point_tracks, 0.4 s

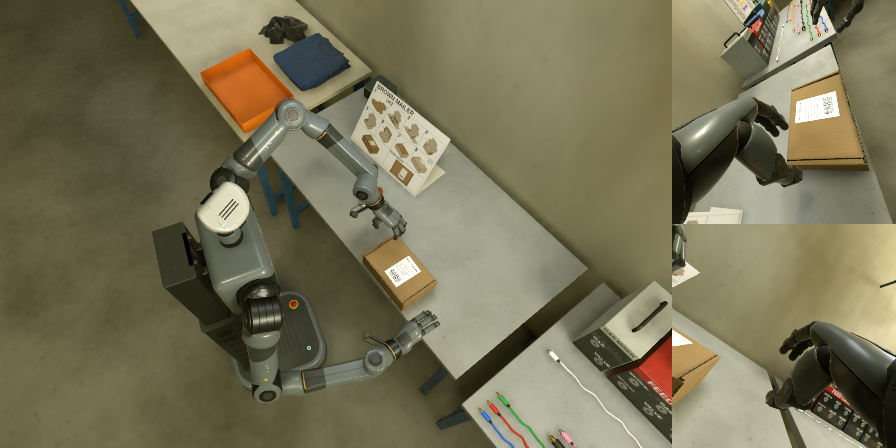R 291 331 1479, 66 -8 75, 51 -69 -52, 62, tips 17 8 123, 27 86 125, 6 86 124, -16 86 121. L 186 25 1631, 3 47 88, -88 -41 25, 62, tips 17 -7 123, 27 -86 125, 6 -86 125, -16 -86 121. Base. Camera 2438, -3 -47 -88
0: (402.6, 331.6, 1.389)
1: (414.8, 329.0, 1.500)
2: (429.7, 315.0, 1.458)
3: (0.017, 0.008, 0.123)
4: (0.027, 0.086, 0.125)
5: (0.006, 0.086, 0.124)
6: (-0.016, 0.086, 0.121)
10: (388.1, 213.9, 1.525)
11: (375.5, 225.2, 1.641)
12: (395.8, 234.4, 1.620)
13: (0.017, -0.007, 0.123)
14: (0.027, -0.086, 0.125)
15: (0.006, -0.086, 0.125)
16: (-0.016, -0.086, 0.121)
base: (0.000, 0.000, 0.000)

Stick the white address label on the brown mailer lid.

0: (402.6, 331.5, 1.390)
1: (414.8, 328.9, 1.501)
2: (429.6, 315.0, 1.458)
10: (375.5, 200.3, 1.529)
11: (363.1, 213.6, 1.643)
12: (384.2, 220.5, 1.627)
13: (0.016, -0.007, 0.124)
16: (-0.016, -0.087, 0.121)
